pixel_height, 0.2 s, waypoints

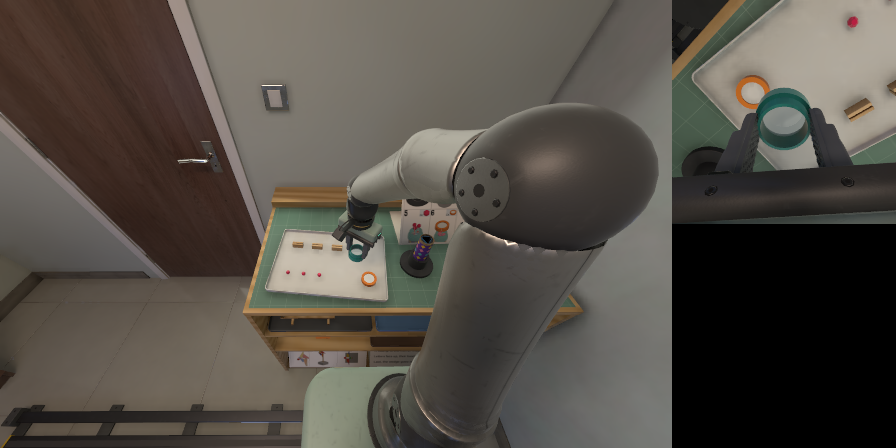R 63 537 408, 0 100 0, -81 0 58, 42. Camera 689, 0 72 69, 100 0 0

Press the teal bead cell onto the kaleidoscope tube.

R370240182500500500490
